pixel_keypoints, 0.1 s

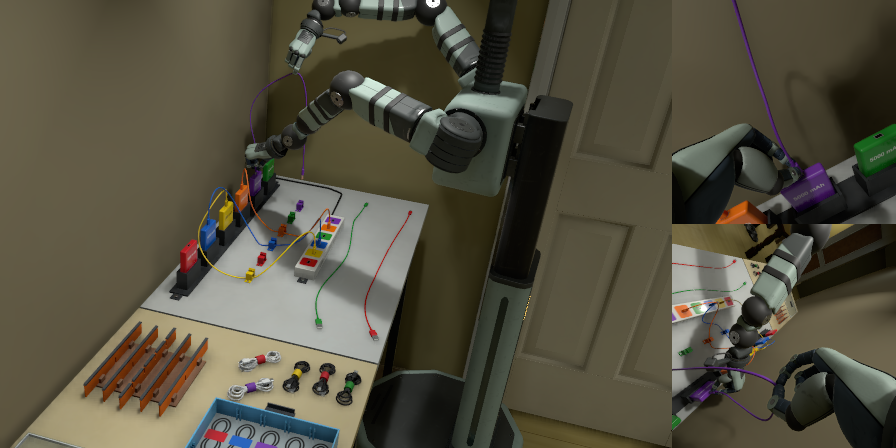R -119 -420 1931, -42 76 50, -25 43 -87, 0, tips 16 34 91, 18 44 92, 5 38 53, -9 36 47. L -235 -167 2030, -17 59 79, 96 26 1, 0, tips 13 -31 104, 14 -45 106, 5 -38 54, -8 -36 48. Base. Camera 945, 10 -88 -46

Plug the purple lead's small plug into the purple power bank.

R474216500459271502455275498t499506497i499494496m500500500r500500500 L423372501423417500415413500t501494498i501508497m500500500r500500500 B500500500
